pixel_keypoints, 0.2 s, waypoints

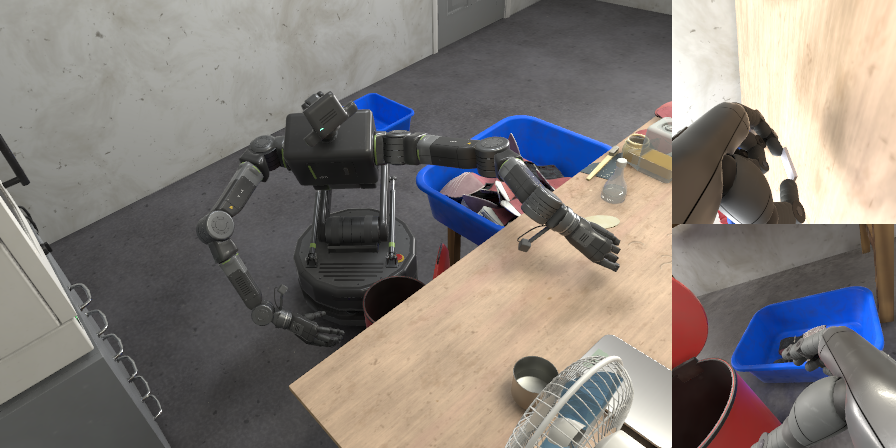R -16 322 1738, 78 3 63, 54 49 -69, 93, tips 15 -7 125, 21 100 126, 4 101 125, -13 102 122, -27 100 105. L 659 82 1313, 75 29 59, -37 -56 74, 15, tips 17 -26 107, 17 -67 108, 6 -44 68, -10 -42 60, -22 -40 55. Camera 1793, -13 -75 -64

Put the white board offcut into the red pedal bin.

R464652500484631502504665498t500501500i500502500m500500500r500499500l500502500 L738529504759542500766553504t500498499i500503499m500500500r500500500l500500500
